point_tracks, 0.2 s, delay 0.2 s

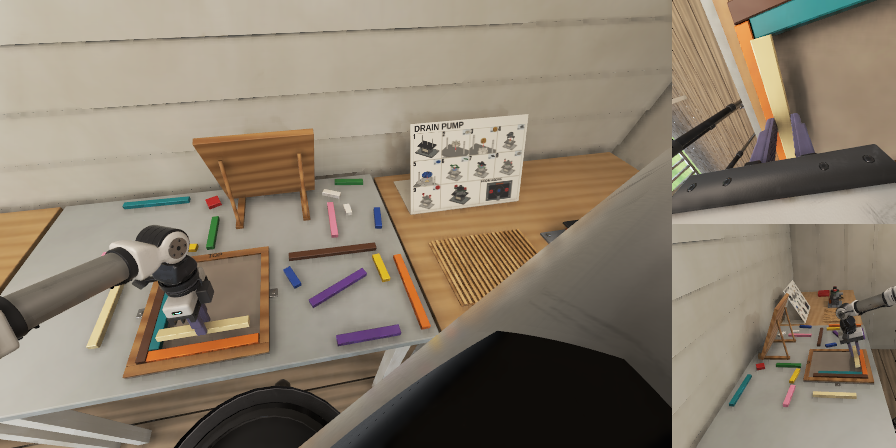R -299 224 605, 5 84 55, -16 -53 83, 21. Base. Camera 658, 0 -68 -73
0: (182.7, 284.9, 0.540)
1: (199.3, 330.8, 0.589)
2: (203.8, 315.6, 0.622)
base: (0.000, 0.000, 0.000)

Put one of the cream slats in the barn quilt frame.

0: (186.9, 292.3, 0.557)
1: (203.2, 334.5, 0.610)
2: (206.4, 322.7, 0.636)
